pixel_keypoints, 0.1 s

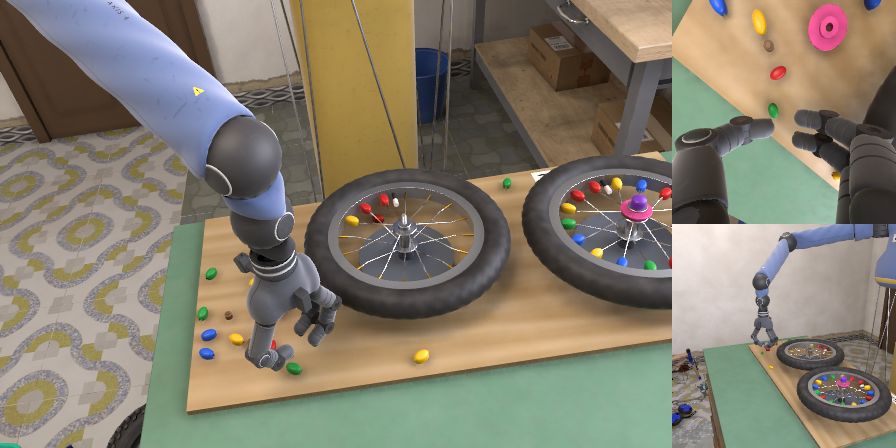R -57 184 894, 12 73 67, 68 -56 48, 22, tips 0 -23 159, 15 21 160, -15 21 160. Camera 789, -11 -73 -67

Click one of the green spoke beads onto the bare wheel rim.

R444627501450715501467690499t500500500i500500500m500500500
